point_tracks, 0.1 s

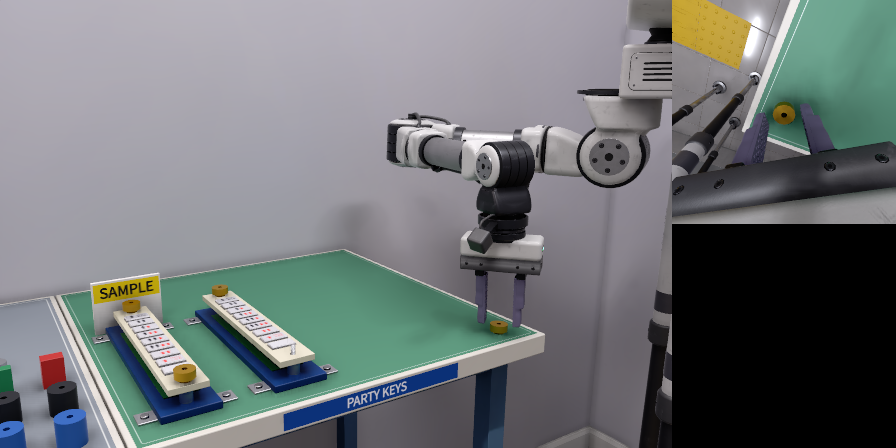R 241 135 930, 2 98 21, -93 -6 37, 39. Base. Camera 1186, -1 -98 -22
0: (501.3, 235.5, 0.904)
1: (519.1, 317.0, 0.919)
2: (478.3, 312.5, 0.941)
base: (0.000, 0.000, 0.000)

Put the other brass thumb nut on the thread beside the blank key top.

0: (501.6, 240.1, 0.905)
1: (519.1, 321.4, 0.920)
2: (478.3, 316.6, 0.941)
